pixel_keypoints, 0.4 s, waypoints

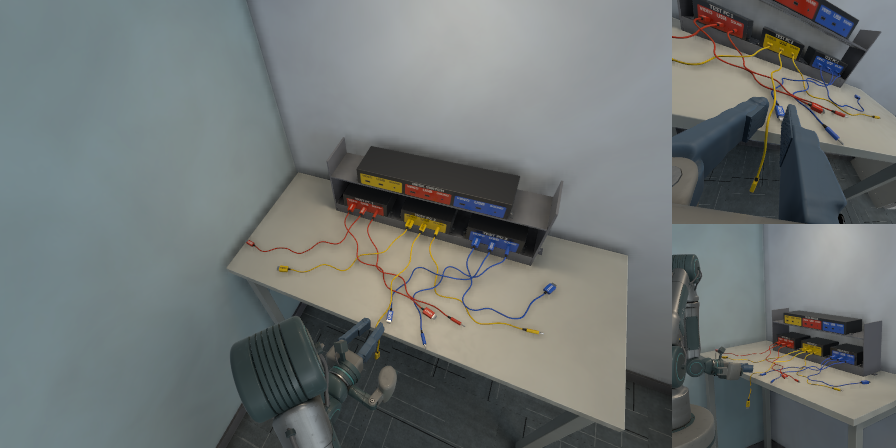R 108 272 935, 59 -53 61, 81 32 -50, 21. Base. Camera 945, -13 -63 -77

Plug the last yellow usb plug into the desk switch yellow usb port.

R517695542536641536546648540
